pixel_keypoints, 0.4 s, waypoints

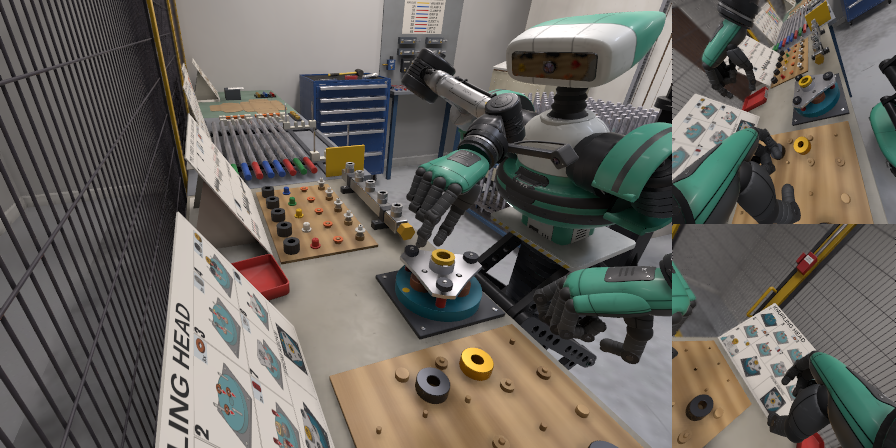R 137 20 511, -36 90 27, -62 -2 -78, 27, tips 15 18 124, 15 76 125, 6 43 75, -10 40 66, -22 39 59. L 299 146 441, -1 88 48, 75 33 -57, 23, tips 16 -20 106, 17 -73 107, 6 -44 74, -10 -40 67, -22 -39 60. Base. Camera 480, 1 -88 -48

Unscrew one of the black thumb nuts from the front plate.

R627419578616526585595528629t500500500i500500500m500500500r500500499l500500500 L777555501761690498718660503t500500500i500500500m500500499r500500500l500500500 B500500500
